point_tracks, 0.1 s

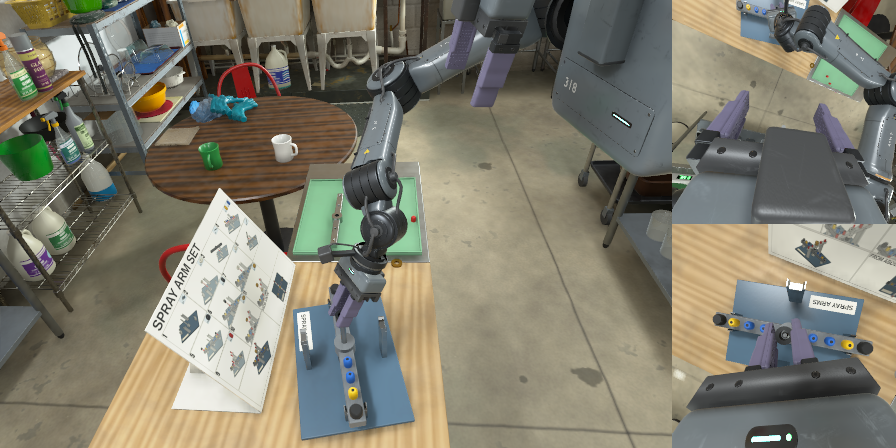R 9 181 863, -37 84 38, -46 -53 72, 23. L 181 -199 593, -9 70 71, -14 -71 69, 94. Base. Camera 1687, -8 -77 -63
0: (363.6, 265.4, 0.817)
1: (344.5, 322.0, 0.847)
2: (334.5, 307.2, 0.878)
10: (499.8, -20.2, 0.508)
11: (454.7, 57.7, 0.633)
12: (484.6, 98.2, 0.554)
base: (0.000, 0.000, 0.000)

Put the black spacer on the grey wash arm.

0: (363.8, 269.8, 0.824)
1: (344.4, 324.9, 0.857)
2: (335.5, 311.9, 0.884)
10: (499.8, -20.2, 0.508)
11: (454.7, 57.7, 0.633)
12: (484.7, 98.2, 0.554)
